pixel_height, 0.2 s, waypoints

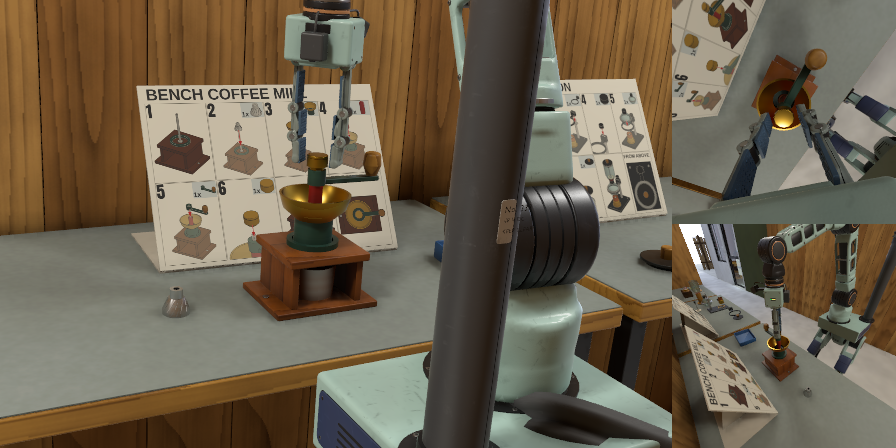R -7 280 1208, 0 100 0, 95 0 -32, 42. Base. Camera 506, 2 31 95, 100 -7 0

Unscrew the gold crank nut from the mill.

R317148226500499500478 B500501500
